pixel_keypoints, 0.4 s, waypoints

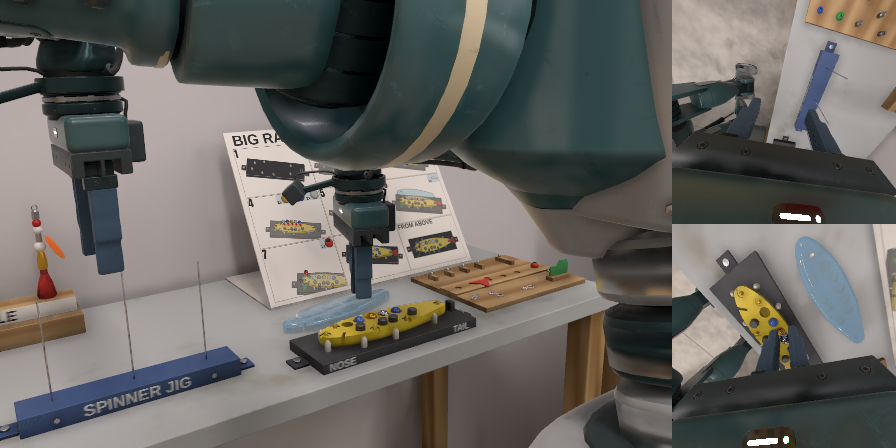R 34 85 808, 3 97 23, -23 -22 95, 13. L -212 23 539, 3 97 23, -53 -18 83, 63. Base. Camera 341, -3 -97 -23

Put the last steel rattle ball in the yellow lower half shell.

R503483466507622469503611465 L250336500 B500500500
